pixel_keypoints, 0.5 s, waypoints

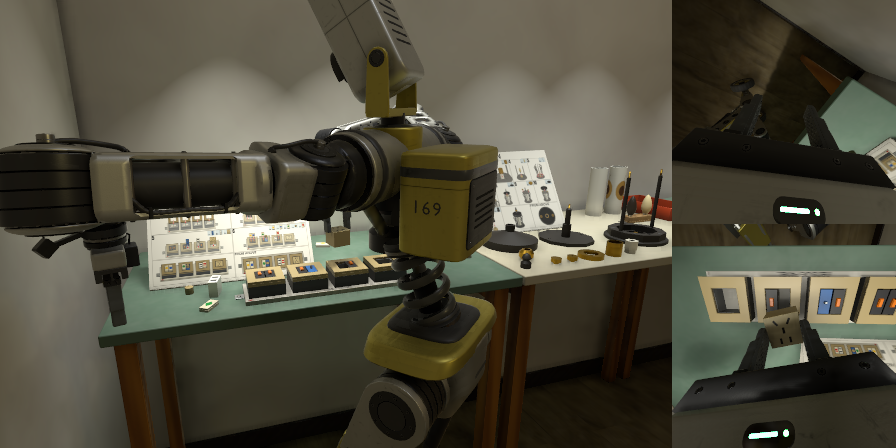R 3 5 1069, 8 98 16, -88 15 -46, 44. L -376 148 735, 2 96 26, -50 -22 84, 59. Base. Camera 429, -2 -97 -26

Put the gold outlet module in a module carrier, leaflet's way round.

R495440462509511466493517460 L271528500
